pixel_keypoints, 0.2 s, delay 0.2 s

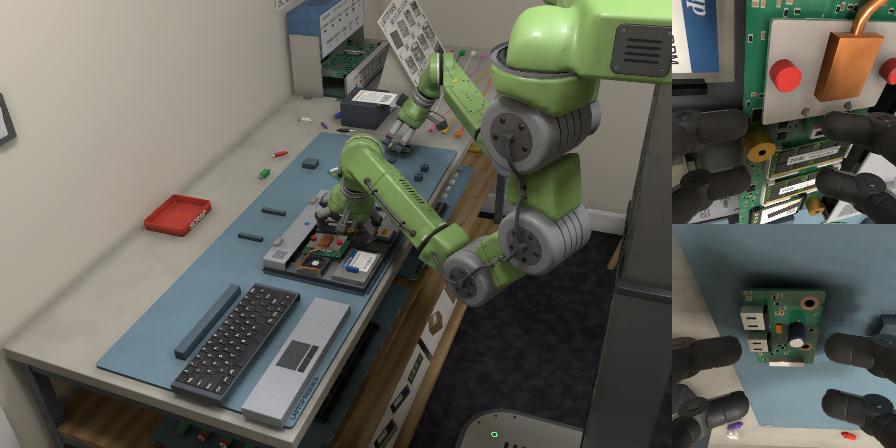R 159 -219 1834, -38 61 69, -40 57 -72, 43, tips 18 -30 131, 18 29 131, -18 30 131, -18 -29 131. L 20 14 1492, -12 55 83, -94 -34 9, 38, tips 18 27 131, 18 -27 130, -18 -27 131, -18 27 130. Base. Camera 1726, -6 -83 -55

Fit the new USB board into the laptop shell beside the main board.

R579333502561373501554388504t500502500i500499500m500499500r500501500 L515460500498502500516512501t500500501i500510496m500500500r500500500 B500500500
